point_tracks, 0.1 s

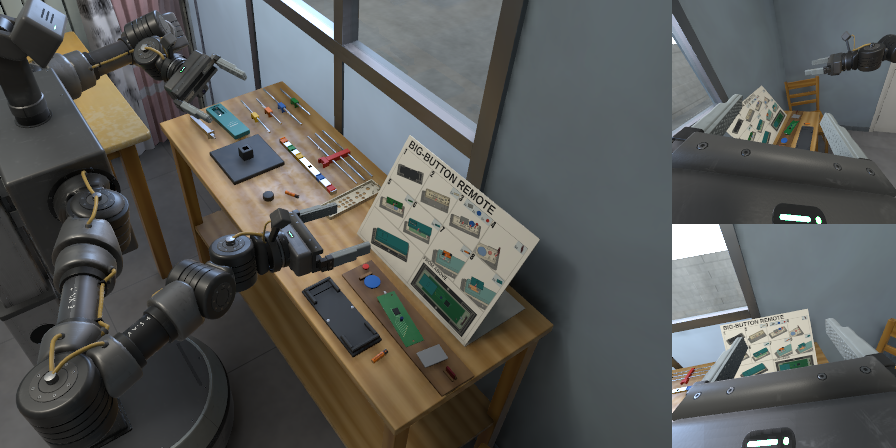R 18 8 1036, 88 -27 38, 46 57 -68, 110. L -237 -270 1238, 80 47 -37, -57 79 -22, 110. Base. Camera 1133, 0 -70 -71
0: (282.6, 246.7, 0.990)
1: (328.4, 206.9, 1.080)
2: (363.7, 249.6, 0.992)
10: (182.2, 73.1, 1.283)
11: (203.3, 117.9, 1.224)
12: (241.1, 71.9, 1.253)
base: (0.000, 0.000, 0.000)

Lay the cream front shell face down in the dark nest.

0: (294.0, 246.5, 1.005)
1: (335.6, 206.4, 1.097)
2: (373.3, 250.0, 1.015)
10: (182.4, 73.2, 1.283)
11: (203.5, 118.0, 1.224)
12: (241.4, 72.0, 1.253)
